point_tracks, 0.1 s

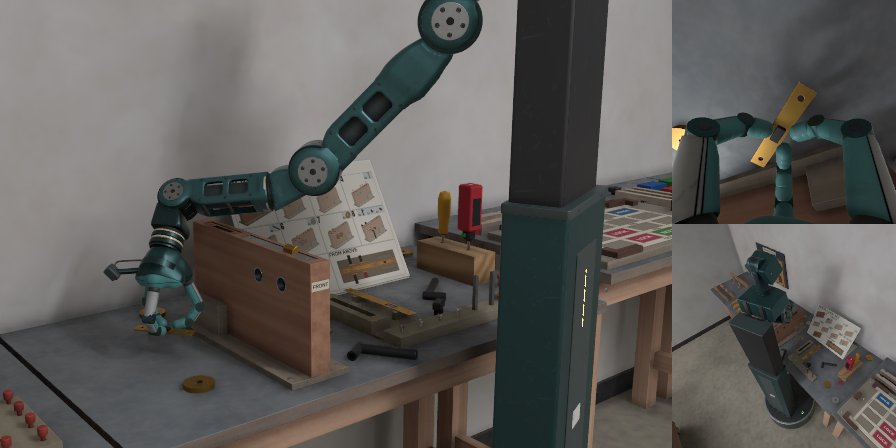R -308 197 1552, 1 97 23, 28 -22 93, 21, tips 0 -23 136, 14 8 135, -15 9 135. Base. Camera 592, 0 -97 -23
0: (163.1, 267.4, 1.525)
1: (161.3, 334.4, 1.533)
2: (171.8, 326.8, 1.571)
3: (0.000, -0.023, 0.136)
4: (0.014, 0.008, 0.135)
5: (-0.015, 0.009, 0.135)
base: (0.000, 0.000, 0.000)

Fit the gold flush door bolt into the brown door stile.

0: (163.0, 265.3, 1.524)
1: (163.1, 331.0, 1.539)
2: (169.8, 326.1, 1.563)
3: (0.000, -0.019, 0.134)
4: (0.012, 0.007, 0.134)
5: (-0.012, 0.008, 0.134)
